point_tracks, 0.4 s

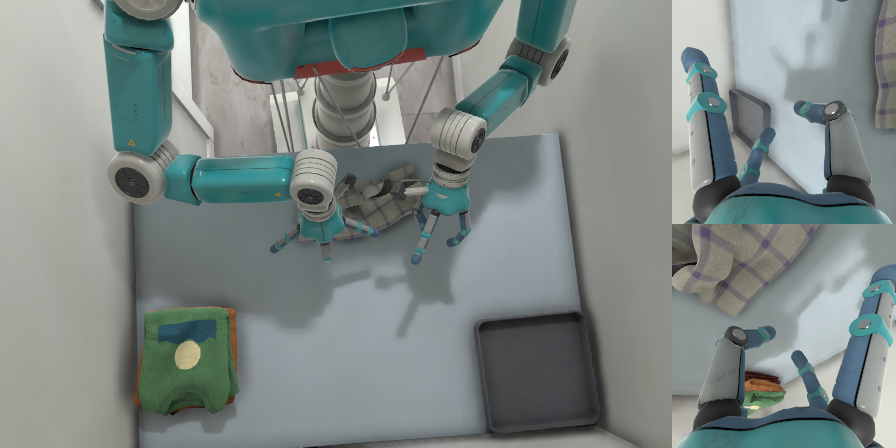R -21 38 1031, 7 51 86, 14 84 -52, 30, tips 0 -22 123, 96 0 109, 0 22 123, -96 0 109. L 188 21 996, -2 77 64, -82 -38 43, 34, tips 0 24 123, 90 0 114, 0 -24 123, -96 0 108. Base. Camera 1932, 0 -13 -99
0: (318.4, 209.2, 0.929)
1: (322.4, 231.9, 1.044)
2: (325.9, 254.6, 1.018)
3: (0.000, -0.022, 0.123)
4: (0.096, 0.000, 0.109)
5: (0.000, 0.022, 0.123)
6: (-0.096, 0.000, 0.109)
10: (447.9, 180.7, 0.919)
11: (424.5, 228.6, 1.007)
12: (451.0, 240.1, 0.984)
13: (0.000, 0.024, 0.123)
14: (0.090, 0.000, 0.114)
15: (0.000, -0.024, 0.123)
16: (-0.096, 0.000, 0.108)
base: (0.000, 0.000, 0.000)

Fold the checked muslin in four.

0: (330.0, 189.7, 0.937)
1: (333.9, 214.2, 1.053)
2: (338.7, 236.1, 1.027)
3: (0.000, -0.021, 0.124)
10: (459.1, 195.3, 0.901)
11: (434.3, 250.7, 0.973)
12: (463.9, 258.7, 0.955)
13: (0.000, 0.023, 0.124)
14: (0.094, 0.000, 0.110)
16: (-0.096, 0.000, 0.109)
